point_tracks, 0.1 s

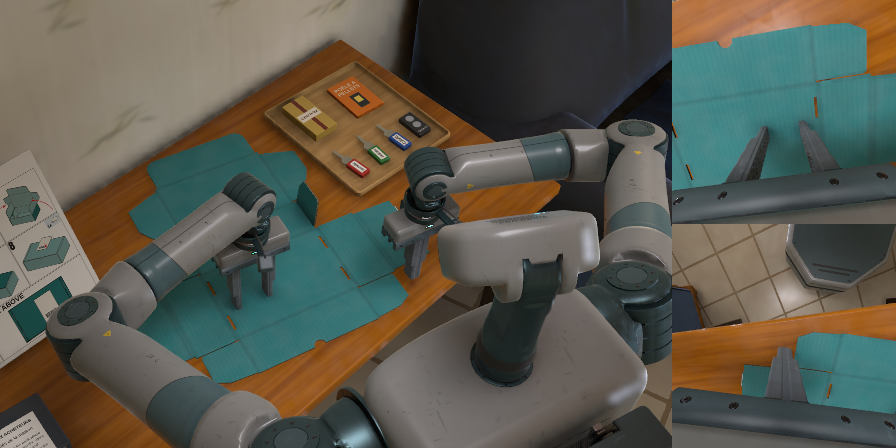R 140 84 1745, -4 64 77, -87 36 -35, 0. L -151 127 1717, -5 64 77, -87 35 -35, 50. Base. Camera 1420, 5 -64 -77
0: (418.7, 227.2, 1.653)
1: (415.9, 266.8, 1.749)
2: (406.7, 270.9, 1.742)
10: (249.4, 252.4, 1.625)
11: (233.3, 300.9, 1.705)
12: (268.2, 286.2, 1.729)
base: (0.000, 0.000, 0.000)

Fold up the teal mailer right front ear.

0: (416.9, 231.4, 1.662)
1: (414.3, 270.7, 1.757)
2: (405.2, 274.7, 1.750)
10: (249.7, 256.3, 1.632)
11: (233.9, 304.5, 1.712)
12: (268.8, 289.8, 1.736)
